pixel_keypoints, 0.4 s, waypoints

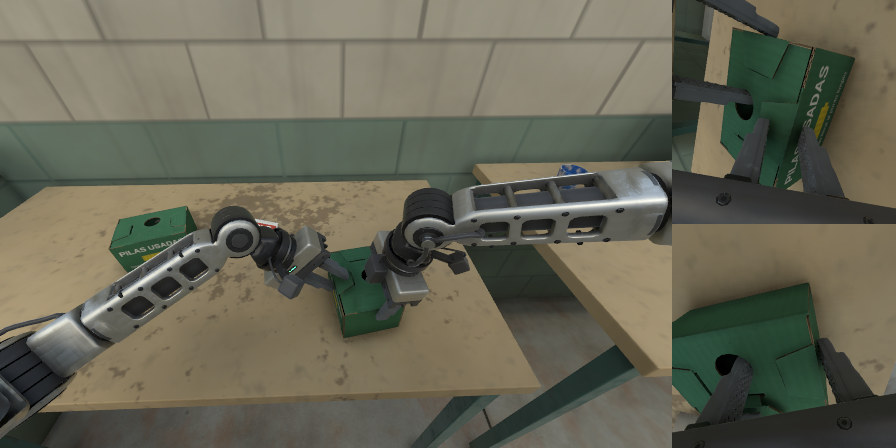R 76 130 482, -19 65 73, 17 76 -63, 61. L -2 104 500, 68 45 59, -70 63 33, 29. Base. Camera 488, 0 -76 -65

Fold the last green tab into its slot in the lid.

R566552501535580494546634508 L449545503491591501507571505 B500500500
